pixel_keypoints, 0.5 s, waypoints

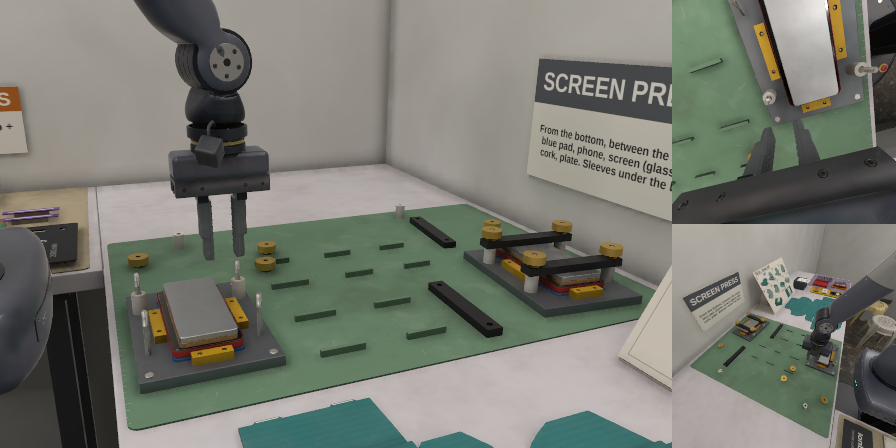R -139 29 739, -1 95 31, -93 11 -36, 26. Base. Camera 320, 1 -95 -31

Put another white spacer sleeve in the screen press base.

R335363693357480682326484686 B500500500
